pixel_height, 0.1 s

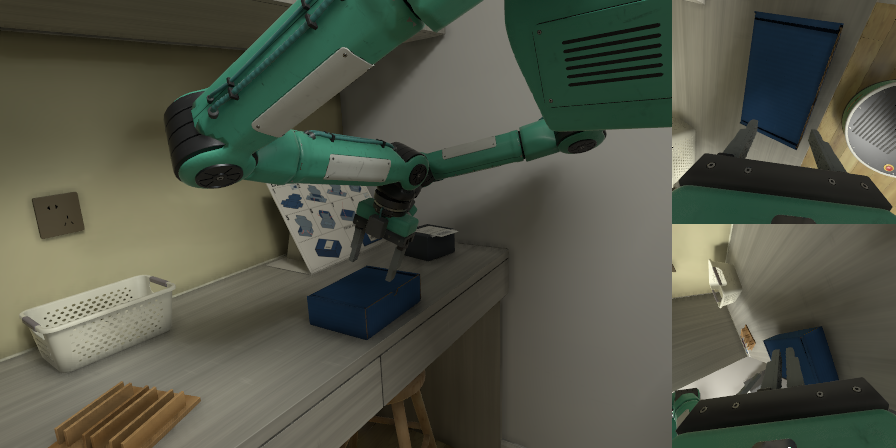R 77 266 1090, -63 61 -48, 50 79 35, 8. L 50 280 861, -30 93 21, 78 37 -51, 75. Base. Camera 412, -2 22 98, 100 8 0

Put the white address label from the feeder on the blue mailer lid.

R391223153488529514505 L366262132500475493494 B500500500
